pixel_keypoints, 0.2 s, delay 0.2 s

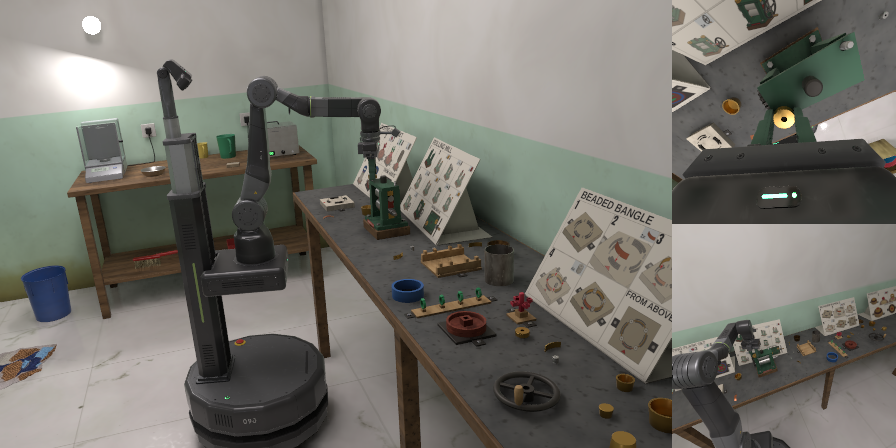R 127 -170 2044, 8 95 32, -15 32 -93, 28. Base. Camera 688, -8 -95 -32

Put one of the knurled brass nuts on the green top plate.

R534375501538426493533427510 B500500500
